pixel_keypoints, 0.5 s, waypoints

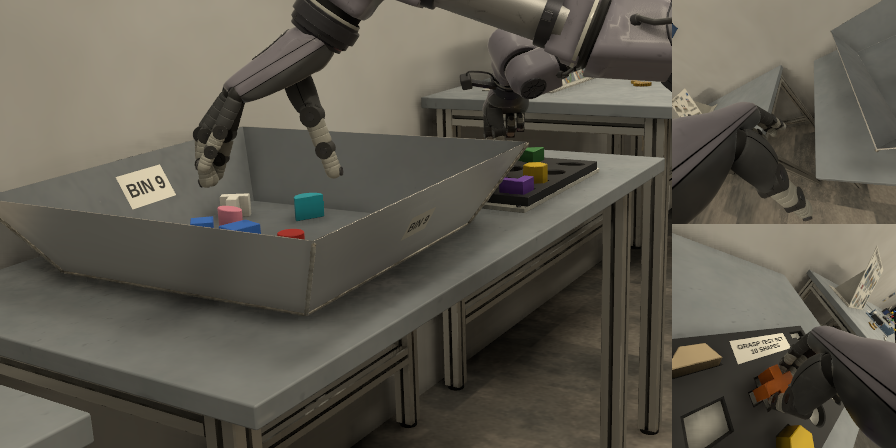R 294 -127 1803, 6 97 25, 0 -25 97, 26, tips 15 23 124, 22 61 125, 5 68 125, -12 43 55, -28 40 50. L -61 -54 956, 6 96 26, 99 -3 -10, 96, tips 15 12 123, 26 -105 124, 5 -106 125, -16 -106 122, -40 -102 103. Base. Camera 1149, -6 -96 -26

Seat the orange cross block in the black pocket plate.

R656316503660416507658410499t501515496i500496499m500491497r500500500l500500500 L427230500 B500500500
